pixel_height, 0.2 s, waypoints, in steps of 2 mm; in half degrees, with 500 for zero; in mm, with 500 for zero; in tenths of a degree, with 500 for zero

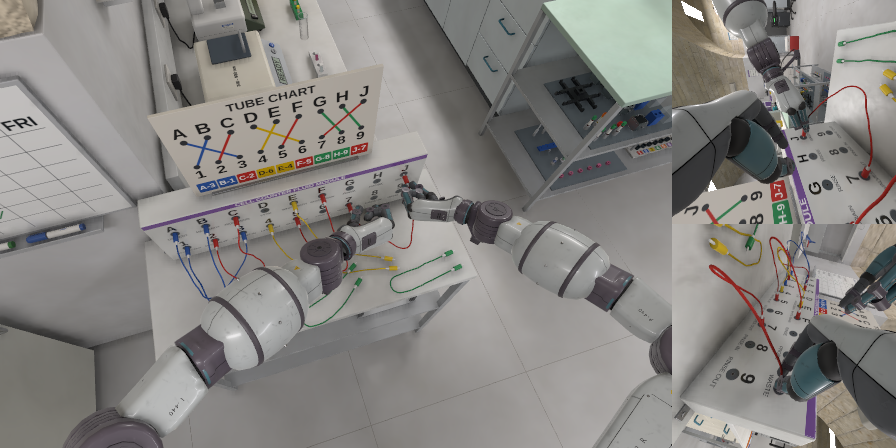R 211 964 588, -30 35 89, -95 -5 -30, 0, tips 22 47 153, 25 68 155, 9 56 78. L 81 870 464, -4 51 86, -99 6 -8, 8, tips 21 -38 153, 23 -78 155, 8 -54 93. Base. Camera 2002, 0 90 44, 100 0 0

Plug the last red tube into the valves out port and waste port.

R408186518500500500500t501511496i501489496m500500500 L367209566500500500501i500500500m500500500 B500500500
